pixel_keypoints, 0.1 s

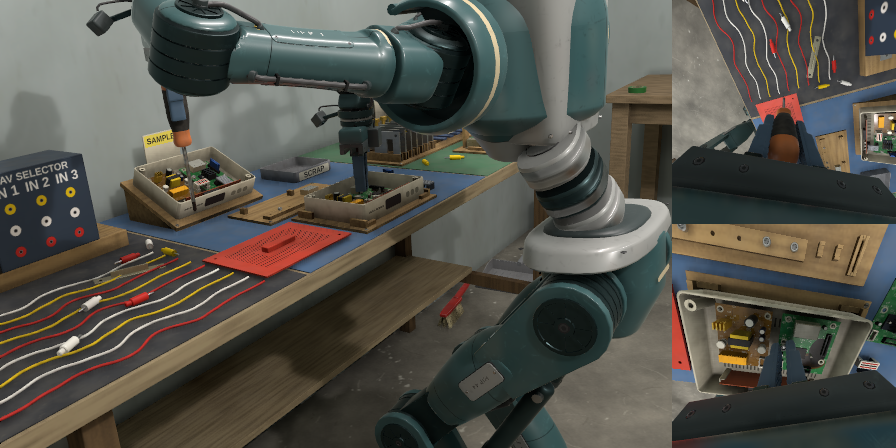R 52 -80 1300, 9 95 30, 28 -32 91, 8. L -237 -167 957, 10 95 31, -38 -25 89, 29. Base. Camera 376, -8 -95 -31

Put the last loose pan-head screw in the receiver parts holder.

R520347499523438501525434497 L325205500338329487340331514 B500500500
